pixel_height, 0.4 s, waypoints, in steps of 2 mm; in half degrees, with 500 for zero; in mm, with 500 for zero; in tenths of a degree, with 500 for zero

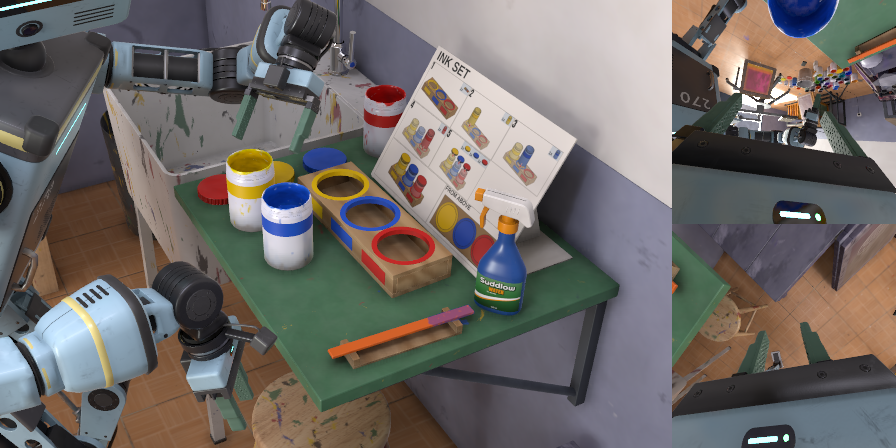R -135 922 856, 26 97 -1, -10 2 -99, 45. L -117 738 1282, -34 70 -62, 82 -9 -56, 110. Base. Camera 1854, 0 58 81, 100 0 0

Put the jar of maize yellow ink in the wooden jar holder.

L258142540546446521500 B500500500
